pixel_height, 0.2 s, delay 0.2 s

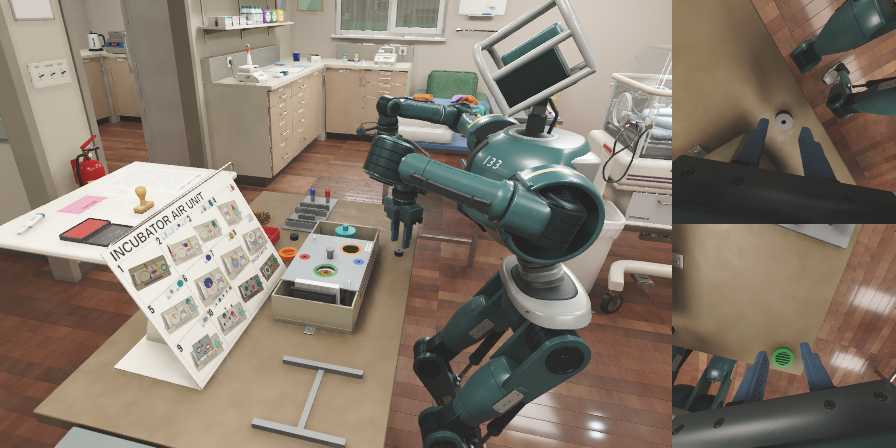R 167 475 1330, 0 100 0, -26 0 96, 39. L 192 583 1060, 0 100 0, 52 0 -86, 39. Base. Camera 630, 1 45 89, 100 -2 0

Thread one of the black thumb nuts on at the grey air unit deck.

R383170156 L398249015500500500500 B500500500
